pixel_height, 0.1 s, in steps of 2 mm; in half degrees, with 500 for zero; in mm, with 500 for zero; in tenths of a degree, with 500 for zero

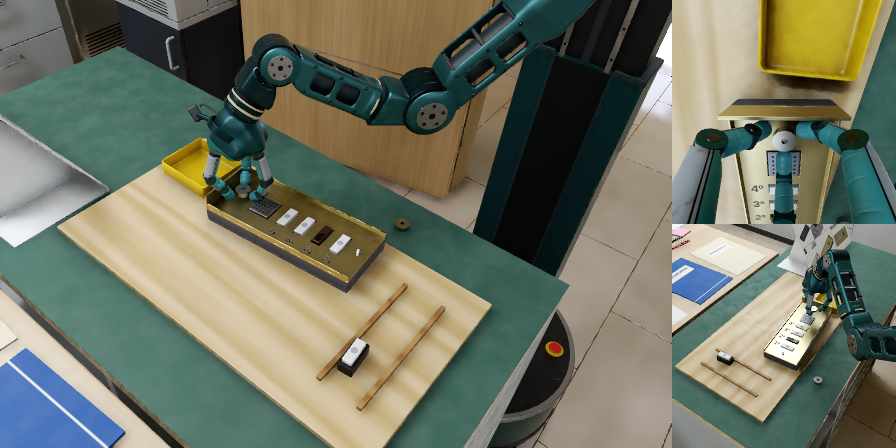R -135 680 770, 0 100 0, 89 0 46, 32, tips 0 -24 153, 21 12 152, -21 12 153. Base. Camera 1591, 3 70 71, 100 -4 0

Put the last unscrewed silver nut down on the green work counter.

R242187455500500500490t500505500i497499500m505497500 B500500500
